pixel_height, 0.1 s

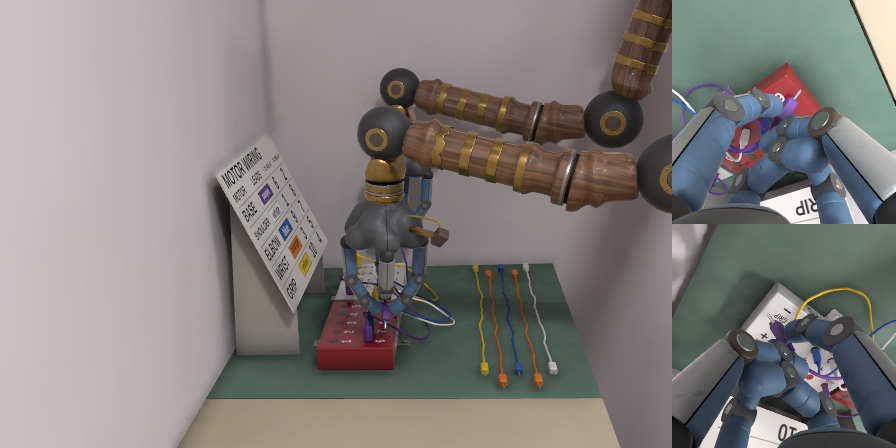R 101 478 1790, -5 100 -6, -22 -7 -97, 0, tips 0 17 151, 14 0 178, 0 -24 112, -13 0 178. L 47 490 1358, -4 99 10, 1 10 -99, 0, tips 0 -17 152, 15 0 179, 0 24 112, -12 0 178. Base. Camera 600, -2 25 97, 100 6 0

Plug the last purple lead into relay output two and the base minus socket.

R396218147490513504500t500504496i493500496m500499502r507500496 L382284138511486502501t500496496i493500497m500502501r507500496
